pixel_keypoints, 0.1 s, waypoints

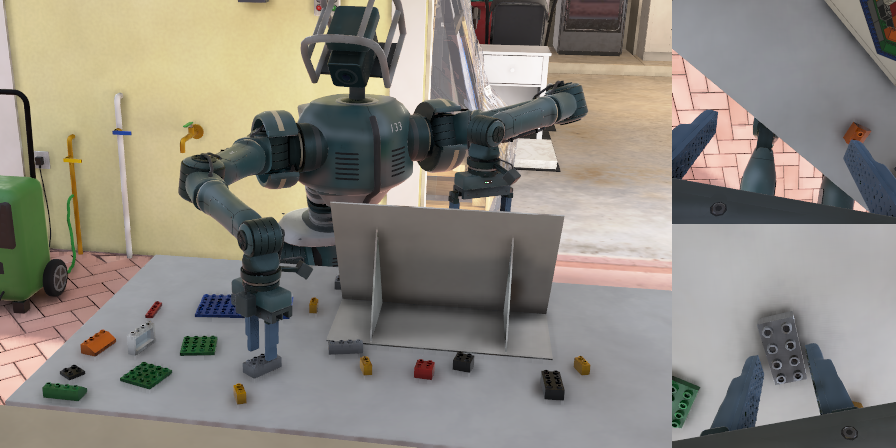R -130 218 1482, -1 94 33, 70 24 -67, 38. L 306 6 1802, -1 94 33, -93 11 -34, 110. Base. Camera 737, 1 -94 -33

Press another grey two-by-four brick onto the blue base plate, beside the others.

R425597502415682502436699502 L645422500614508500667498500 B500500500
